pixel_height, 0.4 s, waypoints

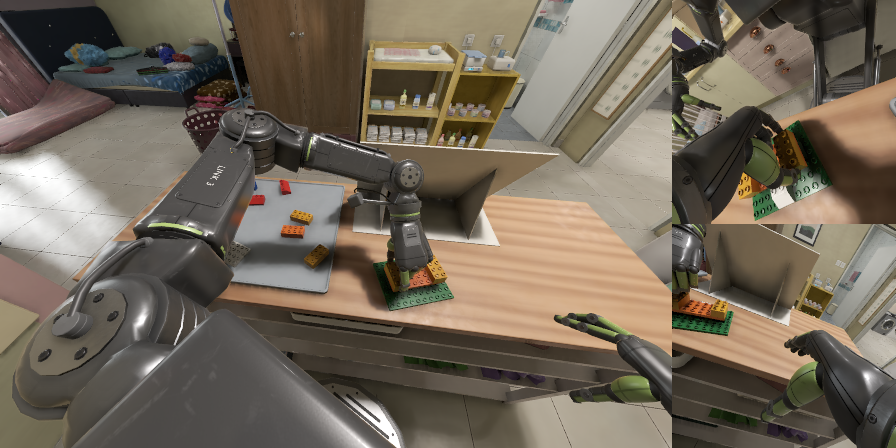R 405 437 98, -24 91 34, 24 -29 93, 96, tips 15 -12 123, 21 106 124, 4 106 125, -13 107 122, -28 104 102. L 139 460 271, 1 100 1, -19 0 98, 38, tips 14 -10 124, 14 -82 125, 7 -45 63, -10 -43 56, -22 -42 51. Base. Head 33 47. Camera 509, 0 73 68, 100 0 0

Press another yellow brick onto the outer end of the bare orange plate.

R570355072499501500500 L394274044500500500485t501496500i500503500m500500500r500501500l500500500 B500500500 E498500
